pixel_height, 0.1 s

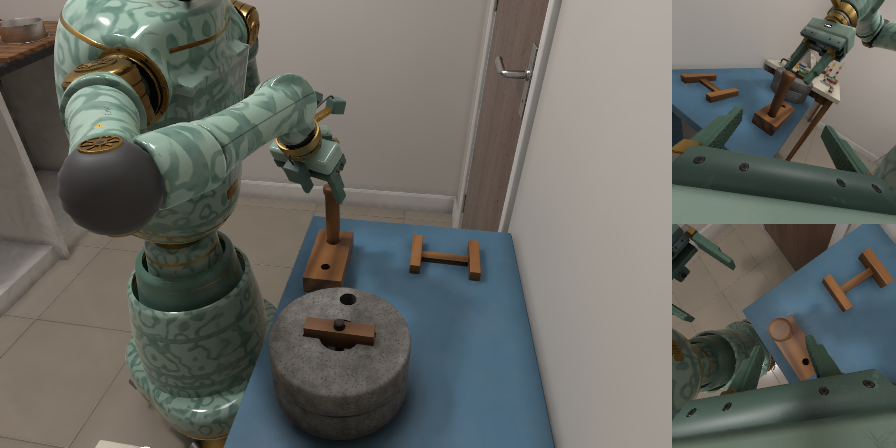R -29 433 723, 23 90 37, 85 0 -53, 58. L -56 470 896, 22 15 -96, -96 -17 -24, 110. Camera 599, -1 57 82, 100 2 0

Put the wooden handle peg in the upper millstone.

R325195150 L312162129
